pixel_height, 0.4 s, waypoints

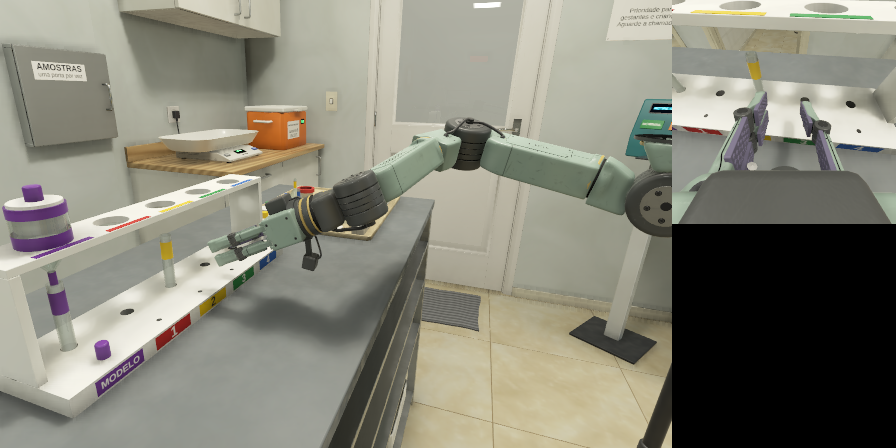R -178 253 628, -89 41 21, 23 0 97, 42. Base. Camera 343, 1 32 95, 100 -2 0

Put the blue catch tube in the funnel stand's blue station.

R279227101500505500500 B500500500
